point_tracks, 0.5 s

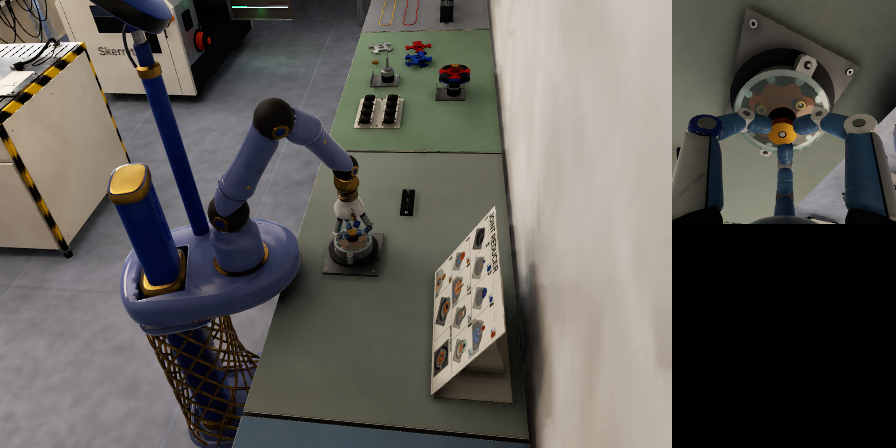R 47 33 1763, 9 76 65, -96 -12 27, 24, tips 0 -22 131, 18 9 130, -15 10 129. Base. Camera 1249, -9 -76 -65
0: (347.7, 203.2, 1.686)
1: (357.4, 234.6, 1.758)
2: (343.7, 232.8, 1.769)
3: (0.000, -0.022, 0.131)
4: (0.018, 0.009, 0.130)
5: (-0.015, 0.010, 0.129)
base: (0.000, 0.000, 0.000)

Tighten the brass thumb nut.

0: (348.7, 202.9, 1.685)
1: (352.6, 236.5, 1.752)
2: (350.8, 230.3, 1.774)
3: (0.000, -0.008, 0.122)
4: (-0.001, 0.000, 0.117)
5: (0.000, -0.001, 0.117)
